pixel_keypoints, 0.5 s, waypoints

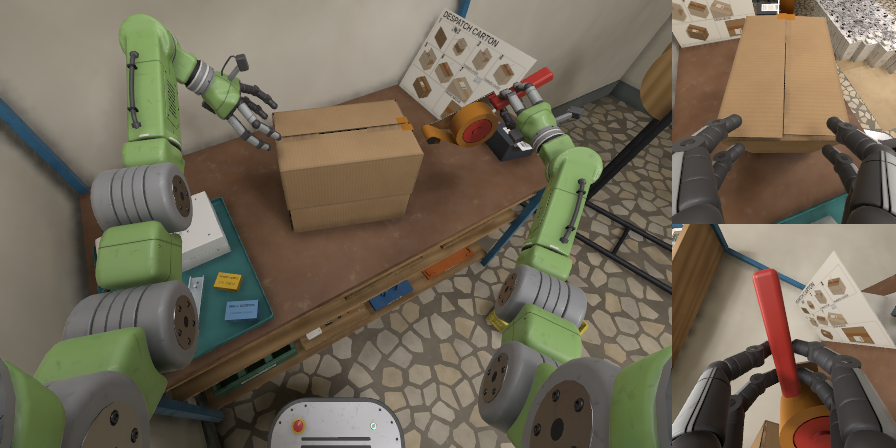R 425 -310 755, -17 -81 56, 42 46 78, 16, tips 17 -17 147, 18 15 146, -18 21 147, -18 -11 144. L -153 -227 708, 66 33 67, 18 81 -56, 94, tips 18 55 147, 18 -55 147, -18 -55 146, -18 55 147. Base. Head 0 55. Camera 746, 0 -57 -82

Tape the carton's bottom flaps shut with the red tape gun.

R695358505669307512669317497t500526488i504471485m503460478r504525487 L388311519436381521433337514t500497500i500502500m500503500r500499500
